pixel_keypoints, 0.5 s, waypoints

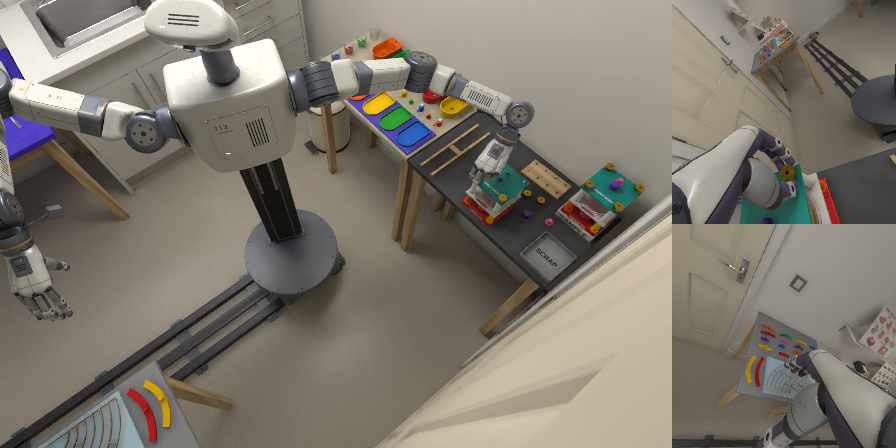R -621 150 950, 6 47 88, 30 83 -46, 96, tips 15 -12 123, 21 106 124, 4 106 125, -13 107 122, -28 104 102. L 450 -152 1306, 5 47 88, 64 -69 33, 18, tips 15 -27 125, 25 -60 126, 6 -61 125, -10 -43 56, -22 -42 51. Base. Camera 1276, -6 -47 -88

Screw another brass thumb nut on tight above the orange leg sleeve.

R193567500 L652393501644419503638436499t500502500i500498500m500498500r500500500l500500500 B500500500
